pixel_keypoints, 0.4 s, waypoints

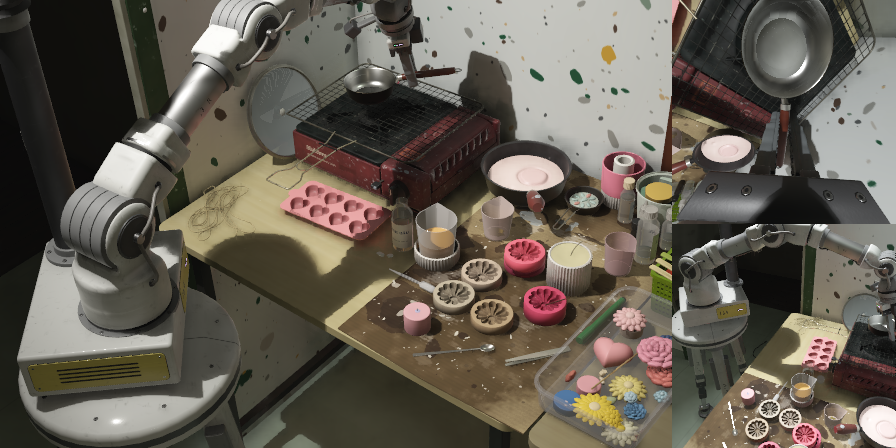R 145 -281 1971, 25 57 78, 4 -82 58, 12. Camera 1179, -7 -79 -61

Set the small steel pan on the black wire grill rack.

R565220510579291511580279508
